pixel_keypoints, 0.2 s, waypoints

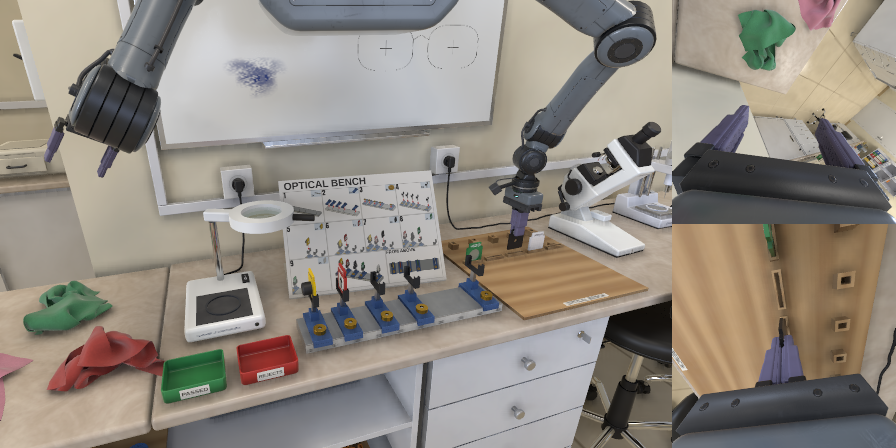R 520 19 1157, 2 92 39, -33 -36 87, 4. L -579 -136 900, -55 80 25, -66 -23 -72, 94. Base. Camera 562, -2 -92 -39

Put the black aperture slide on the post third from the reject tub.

R676443469671507474667503467 L263338500 B500500500
